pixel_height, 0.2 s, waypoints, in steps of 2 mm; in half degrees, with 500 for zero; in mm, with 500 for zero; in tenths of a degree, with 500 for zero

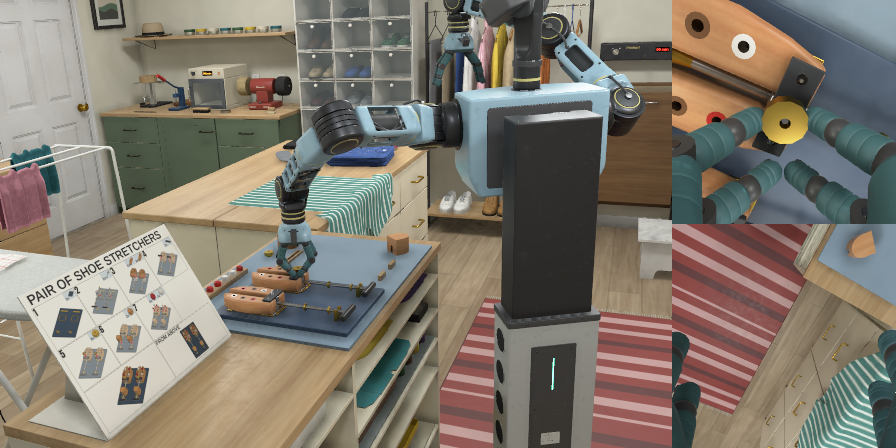R 345 230 2012, 0 100 0, -100 0 -9, 112, tips 19 -66 131, 19 66 131, -19 66 131, -19 -66 131. L -133 645 1618, 0 100 1, 100 0 2, 21, tips 19 19 131, 19 -18 131, -19 -9 128, -19 8 127. Base. Camera 1605, -2 31 95, 100 5 0

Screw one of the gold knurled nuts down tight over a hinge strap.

R457079687500500500500 L292269480499578500485t500492498i501513495m500502499r500498500 B500500500
